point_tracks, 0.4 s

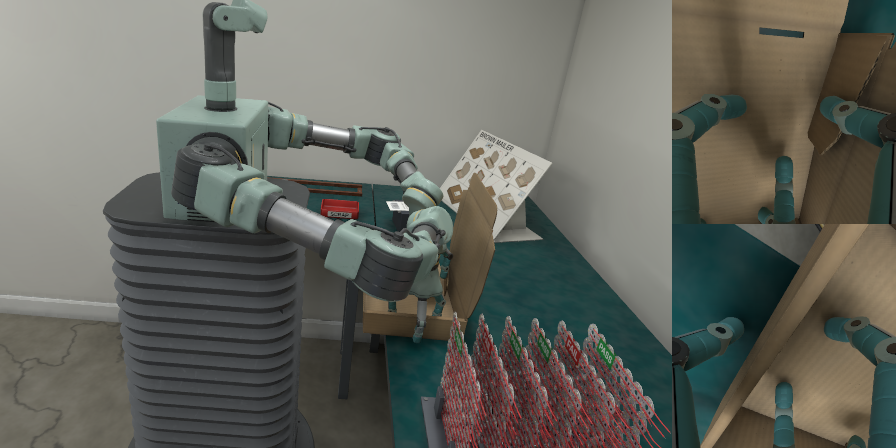R 178 226 1108, -7 92 37, 5 -37 93, 77, tips 0 -46 147, 40 23 146, -40 23 146. L 242 146 1261, 16 89 44, 84 -35 41, 70, tips 0 43 145, 38 -22 146, -37 -21 146. Base. Camera 661, 7 -91 -41
0: (421.4, 276.2, 1.063)
1: (416.4, 336.1, 1.063)
2: (412.1, 311.9, 1.153)
3: (0.000, -0.046, 0.147)
4: (0.040, 0.023, 0.146)
5: (-0.040, 0.023, 0.146)
10: (425.7, 239.2, 1.209)
11: (442.8, 273.1, 1.280)
12: (415.8, 287.3, 1.243)
13: (0.000, 0.043, 0.145)
14: (0.038, -0.022, 0.146)
15: (-0.037, -0.021, 0.146)
base: (0.000, 0.000, 0.000)

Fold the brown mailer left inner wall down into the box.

0: (420.2, 279.8, 1.069)
1: (415.6, 339.6, 1.066)
2: (411.3, 316.0, 1.157)
3: (0.000, -0.047, 0.147)
4: (0.037, 0.025, 0.147)
5: (-0.038, 0.026, 0.148)
10: (425.0, 238.9, 1.212)
11: (442.2, 272.7, 1.283)
12: (415.0, 287.0, 1.246)
13: (0.000, 0.044, 0.145)
